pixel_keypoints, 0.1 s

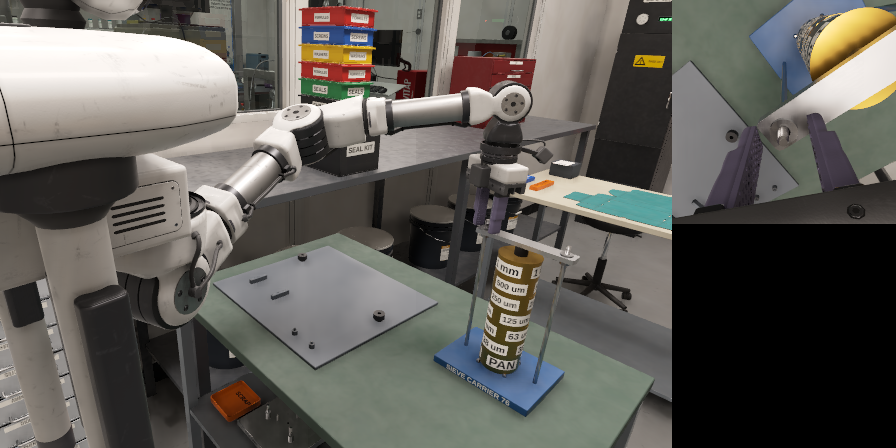R 286 -2 854, -4 93 37, 33 36 -87, 36. Base. Camera 1440, 4 -93 -37

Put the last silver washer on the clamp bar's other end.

R660398497
